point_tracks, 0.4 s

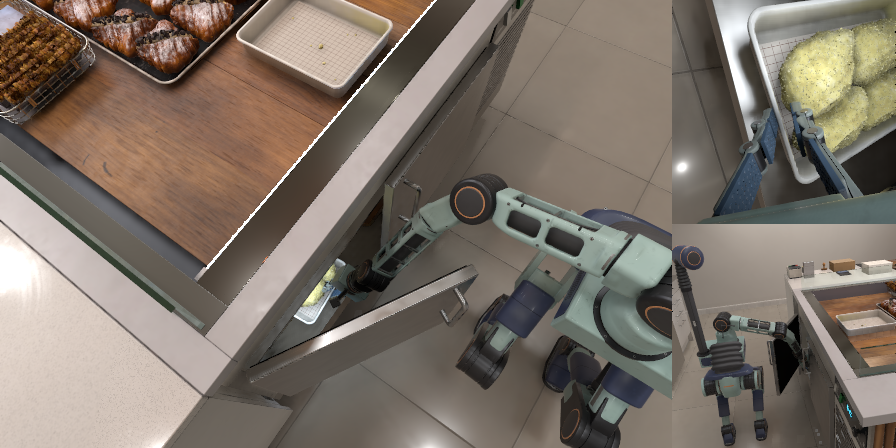R -14 204 1355, -39 27 88, -79 -59 -17, 20. Camera 1577, -7 -41 -91
0: (346.5, 284.0, 1.249)
1: (335.5, 293.4, 1.358)
2: (325.0, 286.0, 1.351)

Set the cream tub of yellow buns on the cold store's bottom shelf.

0: (348.7, 282.7, 1.224)
1: (335.9, 291.2, 1.333)
2: (325.2, 284.2, 1.323)
